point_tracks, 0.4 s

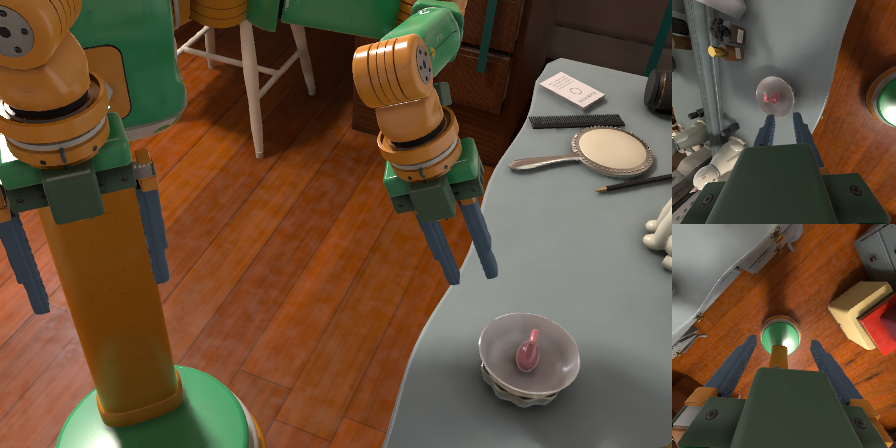R -183 44 588, -2 73 68, -93 23 -28, 80. L 132 43 747, 38 73 57, -92 20 35, 26. Camera 701, 2 -73 -68
0: (64.8, 157.6, 0.506)
1: (163.1, 263.7, 0.602)
2: (31.6, 296.8, 0.574)
10: (432.3, 172.9, 0.679)
11: (446.5, 271.0, 0.755)
12: (492.4, 262.7, 0.739)

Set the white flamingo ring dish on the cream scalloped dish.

done
